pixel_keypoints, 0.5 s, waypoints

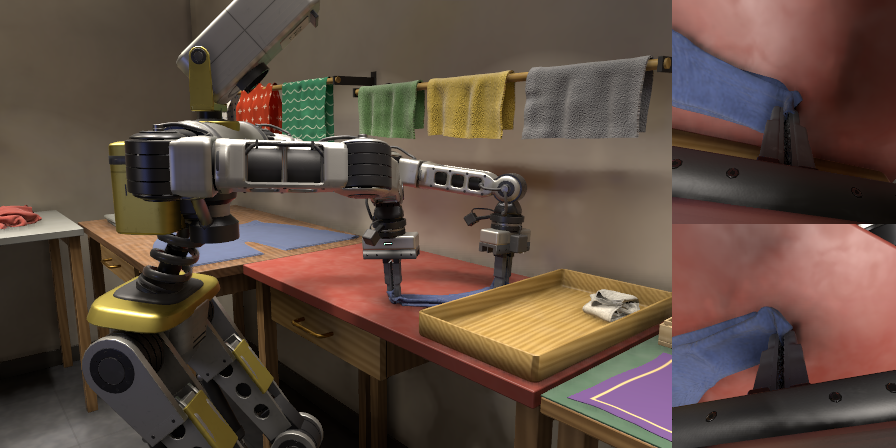R 123 140 1137, 9 98 16, -95 3 32, 4. L 358 130 1168, -4 99 14, 82 -5 57, 3. Base. Camera 1130, -2 -98 -18

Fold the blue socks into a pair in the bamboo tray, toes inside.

R554488490559573492551572490 L663481494665562491660564494 B500500500
